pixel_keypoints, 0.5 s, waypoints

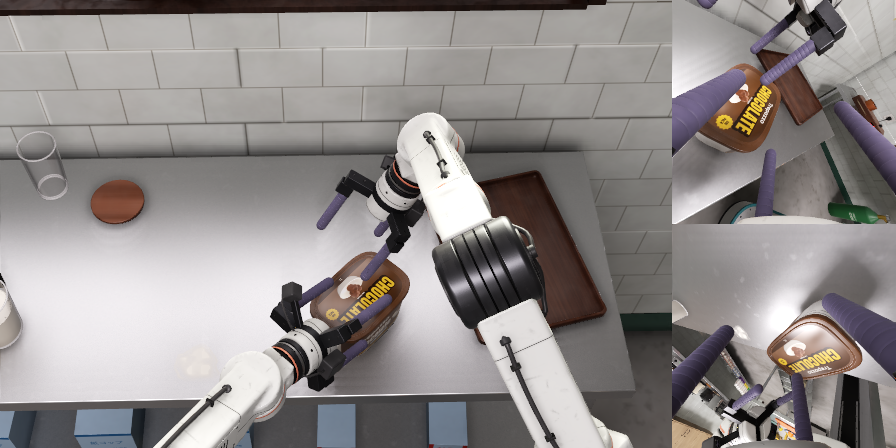R 34 32 1576, -45 62 64, 63 -29 72, 116. L 34 136 1477, 62 -38 68, 62 -29 -73, 116. Camera 1463, 1 -56 -83

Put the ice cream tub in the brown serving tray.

R558455503 L467688497
